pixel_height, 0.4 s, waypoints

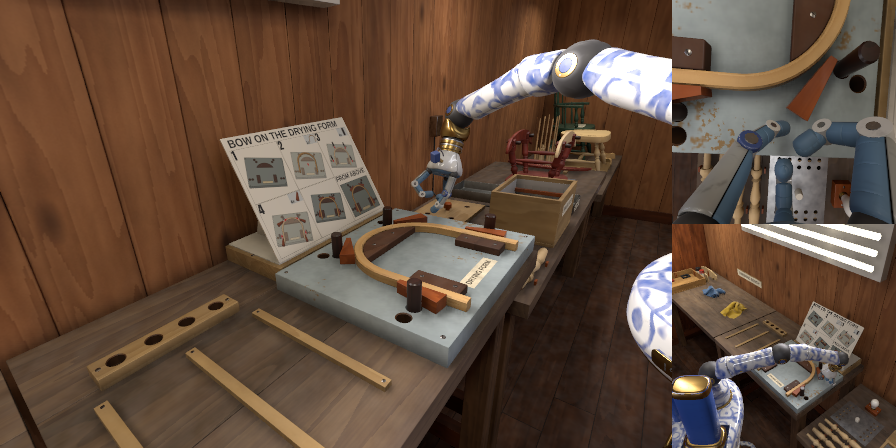R 241 332 912, -31 90 -31, -44 15 89, 9, tips 0 0 147, 16 10 108, -17 9 108. Base. Camera 414, -2 37 93, 100 6 0

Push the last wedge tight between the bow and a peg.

R431206081499506499501i500500500m501500501 B500500500
